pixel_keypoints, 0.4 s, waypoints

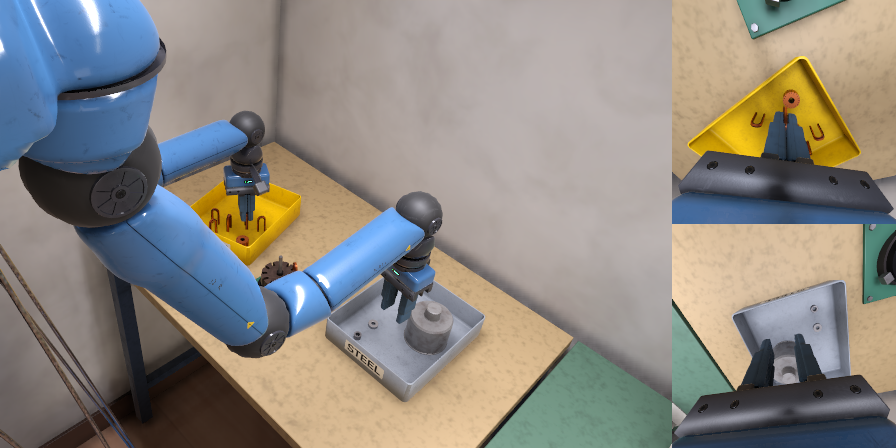R 111 156 1088, -10 77 63, -64 -54 55, 31. L -207 -24 1361, -10 77 62, -96 10 -27, 5. Base. Camera 1810, 10 -77 -63

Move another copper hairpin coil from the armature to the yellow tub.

R570554500 L408432534404494533412492532 B500500500
